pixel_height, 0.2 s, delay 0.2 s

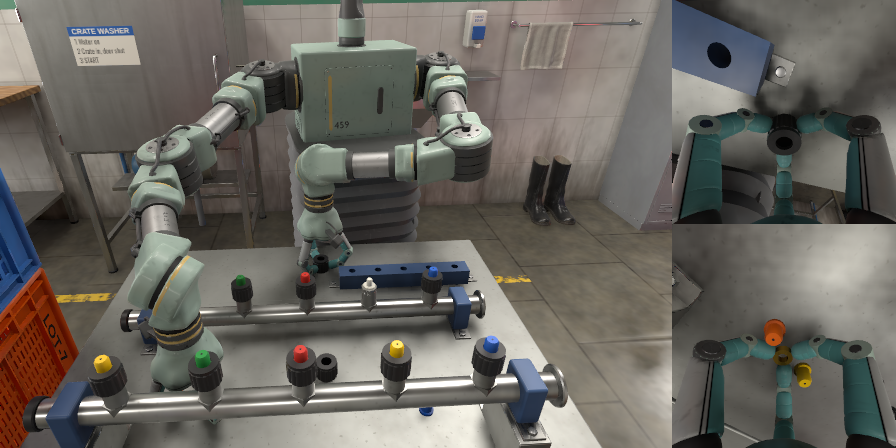R -211 550 419, 0 100 0, 91 0 42, 20, tips 0 -19 132, 15 9 132, -15 9 132. L -40 541 775, 0 100 0, -59 0 -81, 31, tips 0 24 132, 20 -11 133, -21 -12 133. Base. Camera 549, -1 49 87, 100 1 0

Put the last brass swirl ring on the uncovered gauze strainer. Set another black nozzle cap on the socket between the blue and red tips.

R198405006500502501495t500502499i496497498m504497498 L344247066500500500483t500493496i489506493m510505494 B500500500
